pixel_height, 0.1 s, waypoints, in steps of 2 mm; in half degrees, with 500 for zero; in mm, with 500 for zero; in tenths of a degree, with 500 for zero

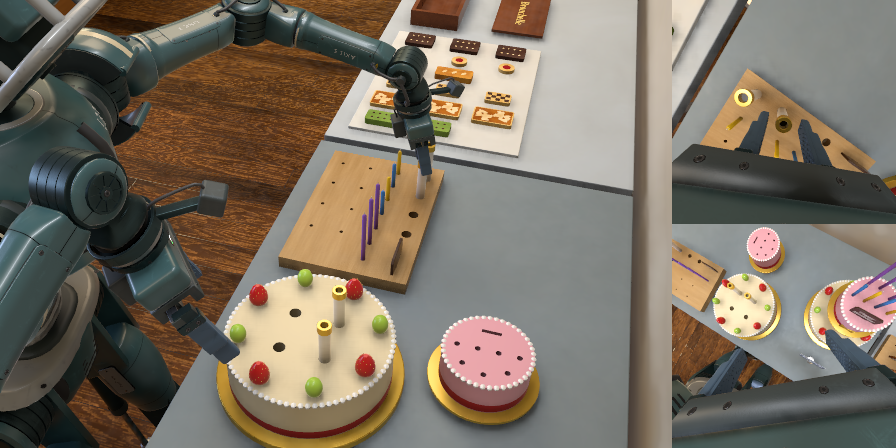R -133 572 523, 38 91 18, 43 0 -90, 110. L 171 858 1170, 22 98 2, 10 0 -100, 42. Base. Camera 1822, 0 66 75, 100 0 0

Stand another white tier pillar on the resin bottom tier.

R205308625 L422163478500500500500 B500500500
